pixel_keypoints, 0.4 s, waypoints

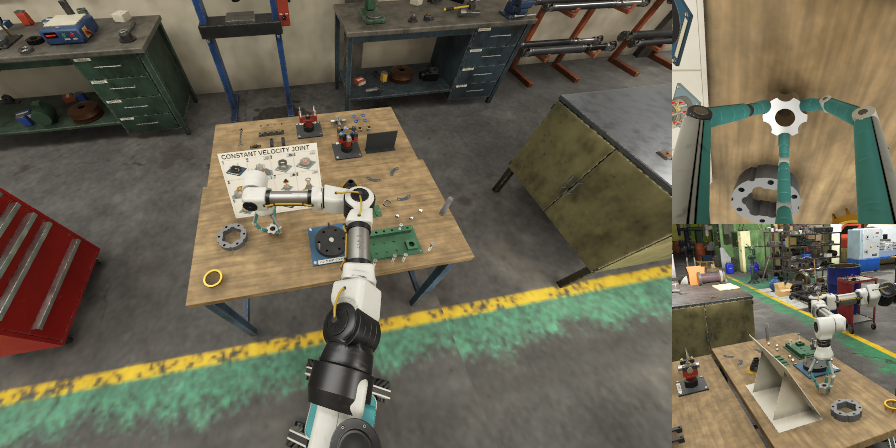R -281 21 1126, 0 55 83, -18 82 -55, 38, tips 0 -24 199, 23 13 199, -22 13 199. Base. Head -76 56. Camera 988, 0 -55 -83

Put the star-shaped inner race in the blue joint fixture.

R466486450472506449466516460t500513496i481489494m521489493 B500500500
